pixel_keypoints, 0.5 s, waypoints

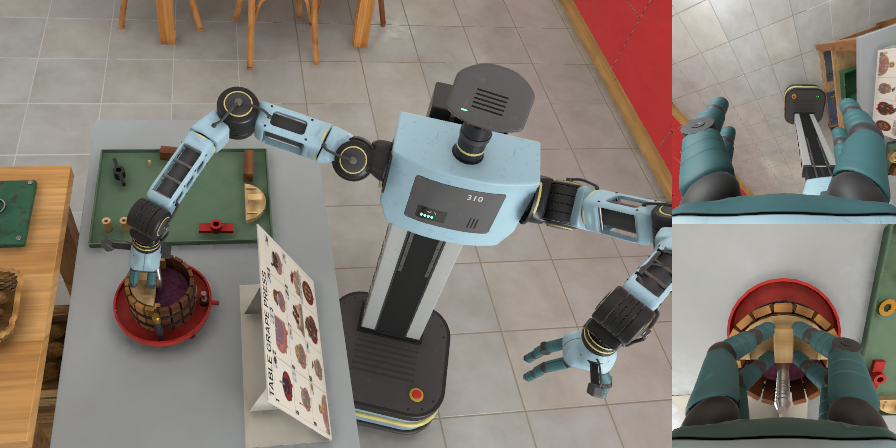R -441 120 1485, -28 59 75, -8 -80 60, 15, tips 19 -16 130, 19 15 131, -19 15 130, -19 -16 131. L 414 271 1167, -11 60 79, -97 -22 3, 112, tips 19 66 131, 19 -66 131, -19 -66 131, -19 66 131. Base. Camera 1453, 11 -60 -79

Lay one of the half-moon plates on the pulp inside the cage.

R312541514309590516309579510t500512495i500480491m500481492r500519492 L756678500692710500763736500 B500500500
